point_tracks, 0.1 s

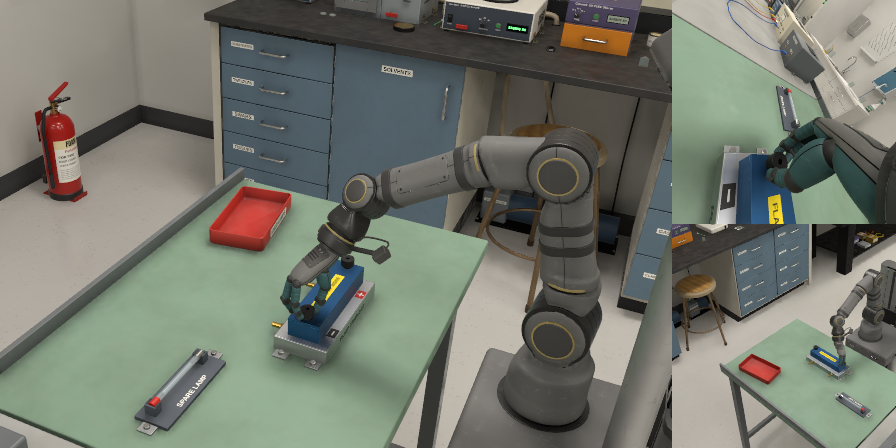R -48 143 1262, -4 86 51, -90 19 -40, 16, tips 13 24 104, 18 54 106, 3 52 105. Base. Camera 842, 5 -86 -50
0: (308.4, 248.3, 1.201)
1: (316.5, 306.0, 1.269)
2: (296.5, 311.2, 1.255)
3: (0.013, 0.024, 0.104)
4: (0.018, 0.054, 0.106)
5: (0.003, 0.052, 0.105)
base: (0.000, 0.000, 0.000)

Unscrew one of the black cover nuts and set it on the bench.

0: (308.4, 247.5, 1.201)
1: (308.8, 305.2, 1.270)
2: (303.1, 312.0, 1.252)
3: (0.014, 0.047, 0.095)
4: (0.017, 0.035, 0.099)
5: (0.004, 0.044, 0.101)
